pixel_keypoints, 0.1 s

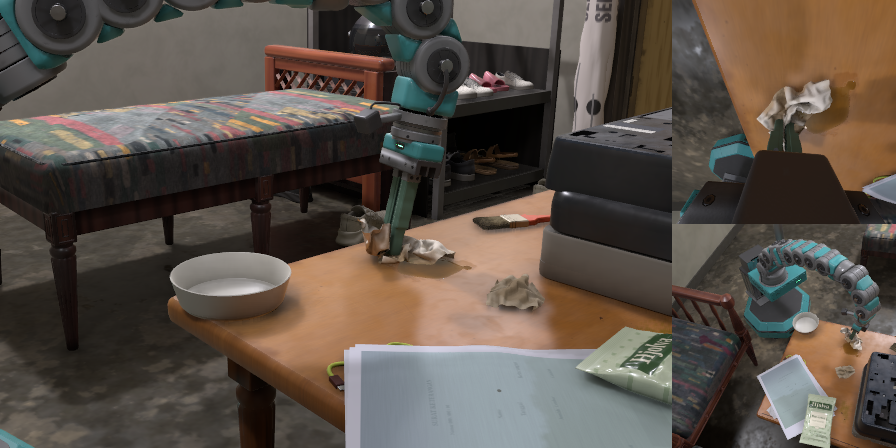R 72 26 1024, -20 96 19, 49 27 -83, 3. Camera 355, 1 -95 -31

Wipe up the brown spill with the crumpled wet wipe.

R586400482559533485571541481
